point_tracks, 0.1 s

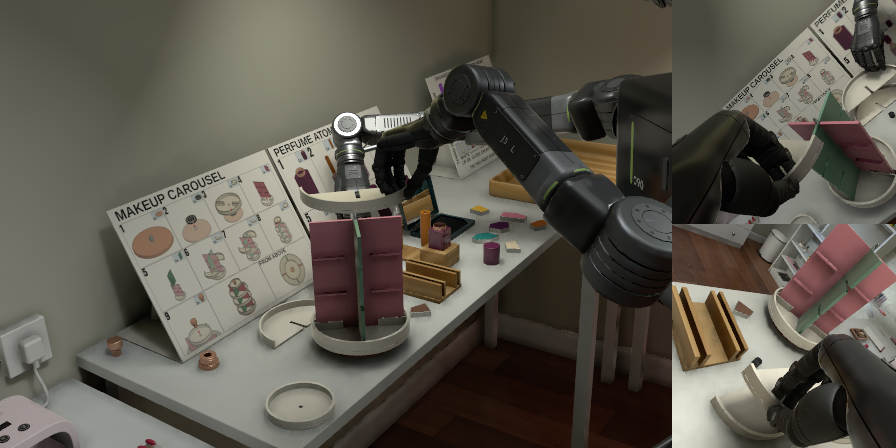R 57 9 1687, 6 97 23, 5 22 -97, 1, tips 16 37 124, 21 53 126, 4 52 124, -13 51 122, -27 49 109. L 106 -54 1209, -9 86 50, 70 41 -58, 0, tips 15 -41 124, 21 -57 125, 4 -55 125, -13 -54 121, -28 -54 110. Base. Camera 1524, -6 -93 -37
0: (358.8, 171.8, 1.660)
1: (361.5, 226.1, 1.697)
2: (362.3, 228.4, 1.677)
3: (0.016, 0.037, 0.124)
4: (0.021, 0.053, 0.126)
5: (0.004, 0.052, 0.124)
6: (-0.013, 0.051, 0.122)
7: (-0.027, 0.049, 0.109)
10: (415.9, 114.8, 1.149)
11: (409.5, 190.3, 1.203)
12: (399.5, 185.1, 1.214)
13: (0.015, -0.041, 0.124)
14: (0.021, -0.057, 0.125)
15: (0.004, -0.055, 0.125)
16: (-0.013, -0.054, 0.121)
17: (-0.028, -0.054, 0.110)
base: (0.000, 0.000, 0.000)

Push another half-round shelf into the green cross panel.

0: (363.0, 154.7, 1.631)
1: (364.7, 210.6, 1.667)
2: (364.1, 212.6, 1.647)
3: (0.016, 0.054, 0.118)
4: (0.020, 0.041, 0.121)
5: (0.004, 0.050, 0.124)
6: (-0.012, 0.047, 0.120)
10: (416.2, 114.5, 1.148)
11: (409.5, 190.0, 1.203)
12: (399.7, 184.9, 1.214)
13: (0.013, -0.057, 0.118)
14: (0.020, -0.046, 0.121)
15: (0.004, -0.050, 0.123)
16: (-0.012, -0.051, 0.120)
17: (-0.028, -0.053, 0.110)
